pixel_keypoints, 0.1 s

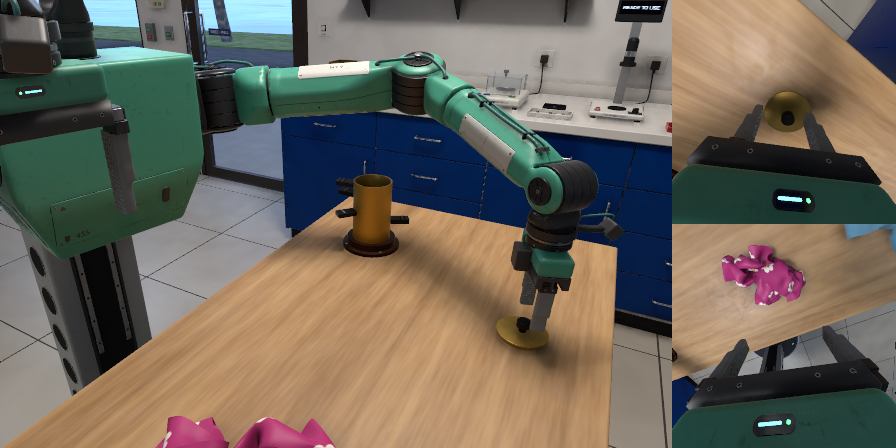R -232 -3 397, -1 90 43, -66 32 -68, 110. L 313 137 766, -2 90 43, -13 42 -90, 61. Base. Camera 497, 0 -90 -43

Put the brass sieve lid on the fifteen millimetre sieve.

L708532500697650511688615489 B500500500
